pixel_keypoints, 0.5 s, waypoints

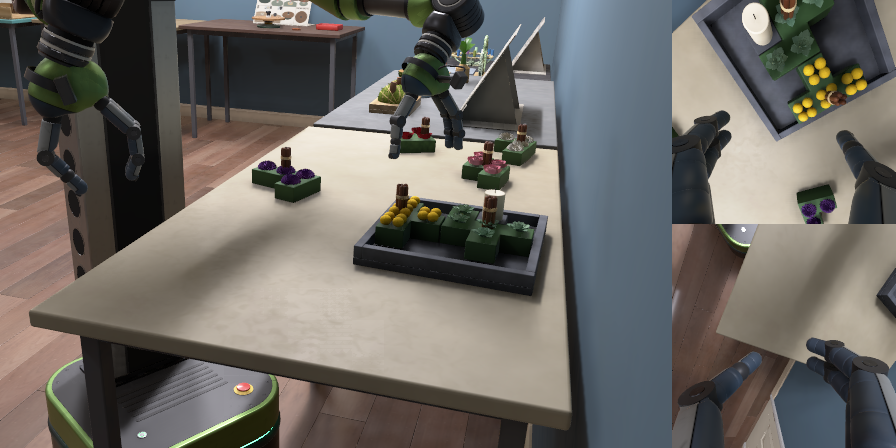R -292 -62 858, 24 88 41, 93 -34 18, 49, tips 0 -33 145, 12 32 147, -12 32 147. L 154 -137 1175, 3 96 29, -83 18 -52, 117, tips 0 68 146, 12 -66 147, -12 -66 147. Base. Camera 435, 3 -93 -36

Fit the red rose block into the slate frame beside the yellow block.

R231288500241438500298411501t500499500i500500500m500501500 L576263602565366615611349571t500478500i500522499m500522499 B500500500
